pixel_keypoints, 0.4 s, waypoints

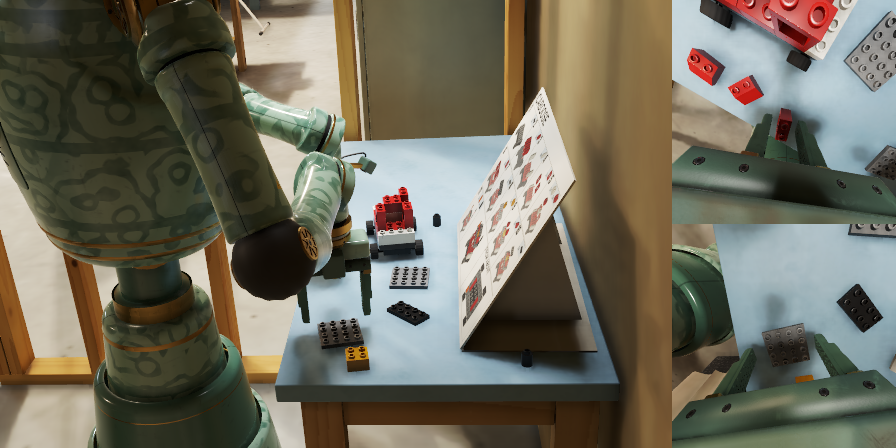R 0 130 1286, 8 90 42, 99 -12 7, 82. L -10 41 1477, 8 90 43, 28 39 -88, 34. Base. Camera 1440, -8 -90 -42

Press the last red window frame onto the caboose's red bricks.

L488444502498548502489529502 B500500500
